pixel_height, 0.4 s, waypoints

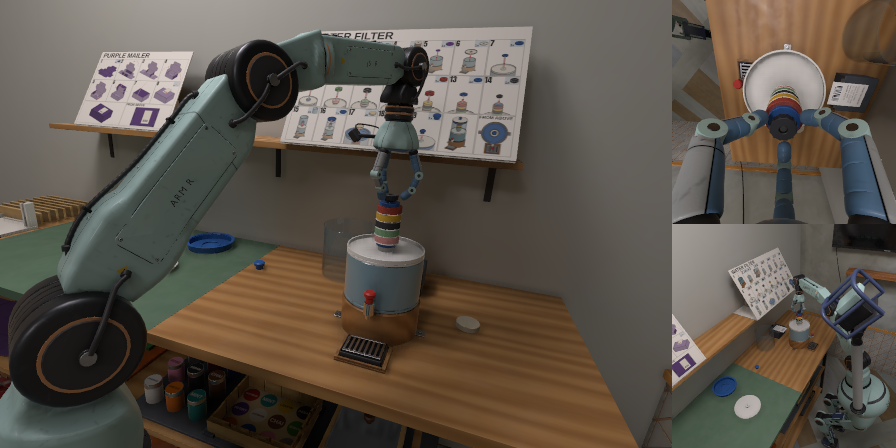R 127 154 767, -1 100 -1, 70 1 71, 43, tips 0 -29 146, 26 15 146, -25 15 147. Base. Camera 484, 2 29 96, 100 -5 0

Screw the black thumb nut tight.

R390191329501393500500t500500500i500500500m500500500 B500500500
